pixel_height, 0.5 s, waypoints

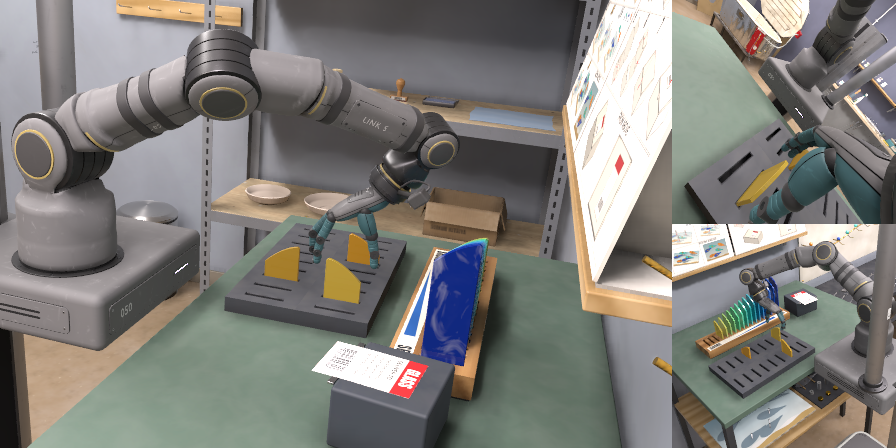R 46 404 984, 0 100 0, -99 0 12, 73, tips 13 -4 105, 18 82 106, 3 82 105. Base. Camera 498, 3 34 94, 100 -8 0

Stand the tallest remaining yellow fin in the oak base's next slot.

R343281056500501500493t500504500i500496500m500495500 B500500500
